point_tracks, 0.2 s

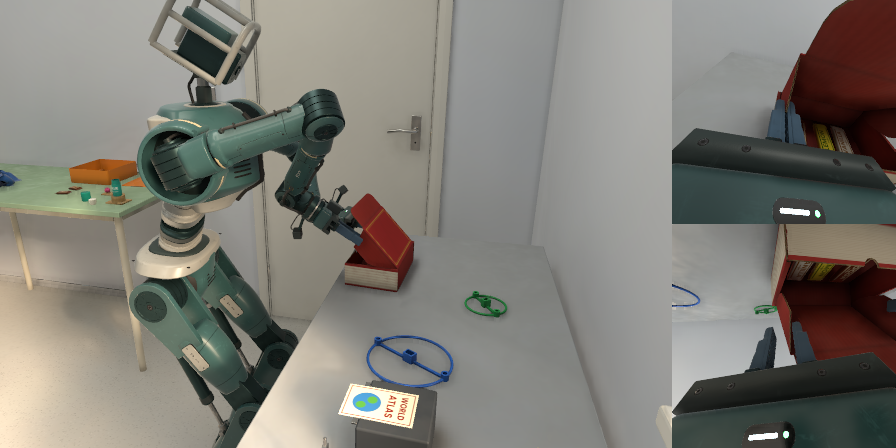R 54 38 1285, 82 56 12, 1 -23 97, 24. L 127 10 1480, 93 25 -26, -33 31 -89, 2. Base. Camera 611, -1 -94 -34
0: (317.6, 211.5, 1.271)
1: (356.4, 239.8, 1.264)
2: (355.8, 235.4, 1.307)
10: (340.0, 216.5, 1.511)
11: (377.0, 227.6, 1.470)
12: (378.8, 225.3, 1.489)
base: (0.000, 0.000, 0.000)

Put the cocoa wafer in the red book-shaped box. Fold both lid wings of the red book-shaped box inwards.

0: (317.6, 211.6, 1.270)
1: (356.5, 239.7, 1.265)
2: (355.8, 235.5, 1.306)
10: (340.2, 216.6, 1.511)
11: (377.0, 227.9, 1.469)
12: (379.1, 225.3, 1.491)
